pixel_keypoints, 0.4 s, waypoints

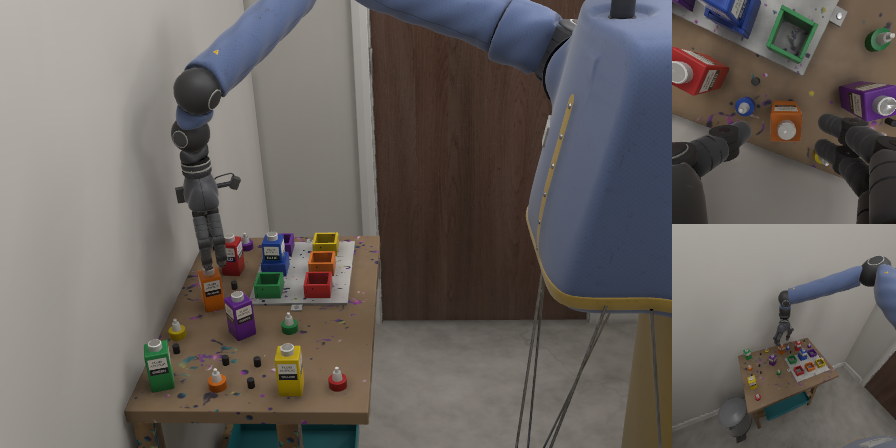R -268 55 1683, 8 90 44, 28 40 -87, 69, tips 0 -46 176, 15 45 178, -15 45 178. Base. Camera 946, -6 -89 -46

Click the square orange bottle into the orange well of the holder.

R362474500367535502375565499t500499500i500500500m500500500 B500500500
